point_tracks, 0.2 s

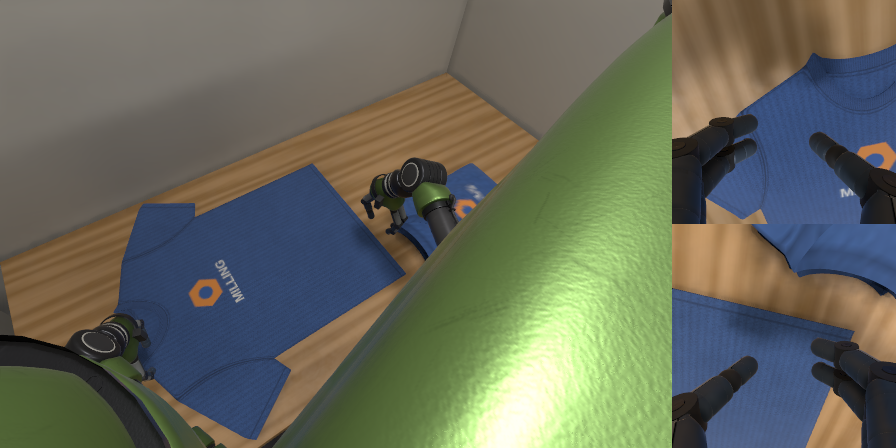R 119 -9 1001, -3 56 83, 79 52 -33, 45, tips 0 -31 145, 12 31 147, -12 31 147. L -398 277 793, -2 56 83, -24 -80 54, 44, tips 0 31 145, 12 -30 146, -12 -30 146. Base. Camera 1769, 3 -57 -82
0: (386.7, 190.8, 0.901)
1: (370.1, 213.3, 1.011)
2: (390.8, 226.1, 0.990)
3: (0.000, -0.031, 0.145)
4: (0.012, 0.031, 0.147)
5: (-0.012, 0.031, 0.147)
10: (118.1, 337.8, 0.694)
11: (144.5, 341.0, 0.811)
12: (143.5, 371.5, 0.776)
13: (0.000, 0.031, 0.145)
14: (0.012, -0.030, 0.146)
15: (-0.012, -0.030, 0.146)
base: (0.000, 0.000, 0.000)

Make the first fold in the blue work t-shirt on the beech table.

0: (385.2, 194.3, 0.902)
1: (368.9, 216.7, 1.012)
2: (389.4, 229.8, 0.990)
3: (0.000, -0.032, 0.145)
10: (116.8, 340.3, 0.691)
11: (142.0, 343.5, 0.807)
12: (142.8, 374.1, 0.773)
13: (0.000, 0.032, 0.146)
